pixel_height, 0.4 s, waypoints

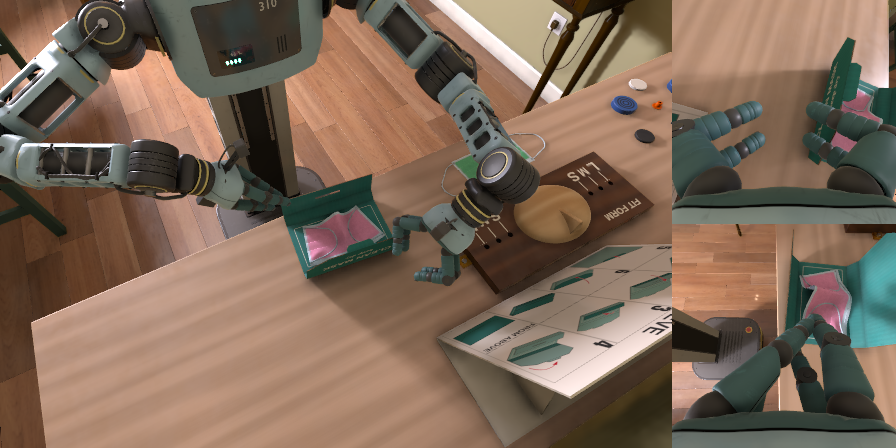R -128 614 443, 64 71 29, 44 -4 -90, 0, tips 19 24 126, 19 34 140, -19 12 140, -19 -10 139. L 124 624 297, -60 73 -32, -62 -17 77, 38, tips 19 27 111, 19 -27 112, -19 -27 112, -19 28 112. Base. Camera 716, 0 85 52, 100 0 0

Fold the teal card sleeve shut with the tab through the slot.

R291175072499498500500t500507494i500481498m500501500r500500500 L380290081508486500499t500501500i500500500m500500500r500500500 B500500500
